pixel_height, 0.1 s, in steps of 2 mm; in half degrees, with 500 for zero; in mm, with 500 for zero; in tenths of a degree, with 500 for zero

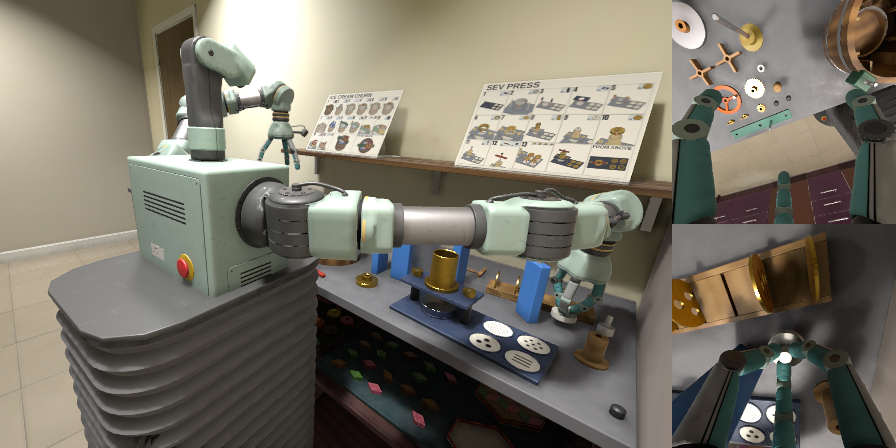R 548 361 627, -1 99 15, 18 15 -97, 11, tips 0 -12 147, 13 8 147, -12 7 146. L -199 118 1158, 0 100 0, 80 0 -60, 142, tips 0 82 147, 71 -41 147, -71 -41 147. Base. Camera 1213, 1 28 96, 100 -4 0

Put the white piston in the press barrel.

R575286453496488497489t500509496i489493494m509495495 L280163547500500500500 B500500500
